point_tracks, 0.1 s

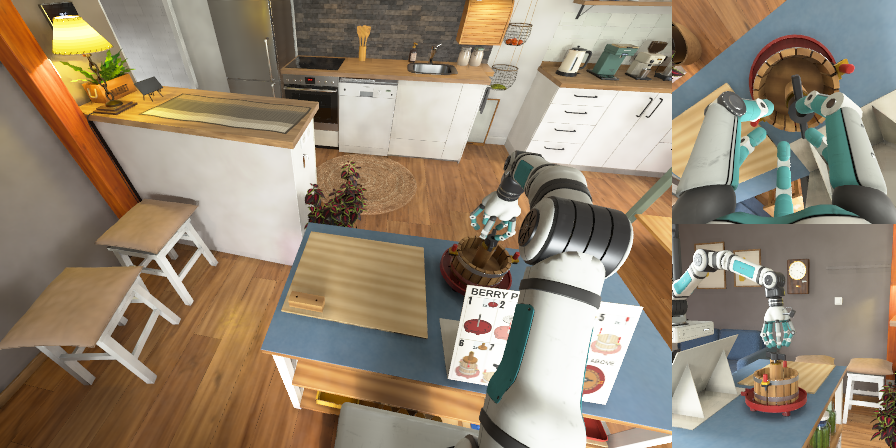R 503 16 890, 6 67 74, -10 74 -66, 53, tips 0 -34 146, 34 -11 147, 21 30 147, -20 27 147, -31 -10 147. Base. Camera 877, 0 -73 -69
0: (502.1, 201.3, 0.801)
1: (484.6, 219.6, 0.914)
2: (490.7, 236.4, 0.866)
3: (0.000, -0.034, 0.146)
4: (0.034, -0.011, 0.147)
5: (0.021, 0.030, 0.147)
6: (-0.020, 0.027, 0.147)
7: (-0.031, -0.010, 0.147)
base: (0.000, 0.000, 0.000)

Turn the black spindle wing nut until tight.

0: (498.4, 200.4, 0.797)
1: (480.3, 216.6, 0.915)
2: (487.5, 235.2, 0.866)
3: (0.000, -0.036, 0.147)
4: (0.036, -0.011, 0.147)
5: (0.022, 0.030, 0.147)
6: (-0.022, 0.030, 0.147)
7: (-0.034, -0.011, 0.147)
